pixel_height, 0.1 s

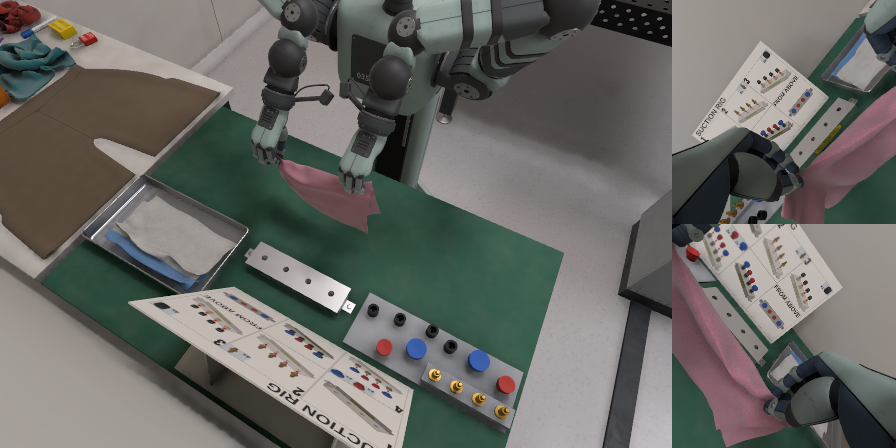R -129 638 551, 0 100 1, -50 1 -87, 0, tips 13 30 105, 17 43 103, 4 42 101, -9 41 98. L 27 602 459, -1 100 0, 49 1 87, 0, tips 13 -32 105, 18 -43 103, 4 -41 102, -9 -40 98. Base. Camera 802, -1 85 52, 100 1 0

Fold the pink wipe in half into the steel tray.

R276158164500500500500t500504499i500497499m500498499r500500500 L351183201500500500501t500495499i500503499m500501500r500500500 B500500500
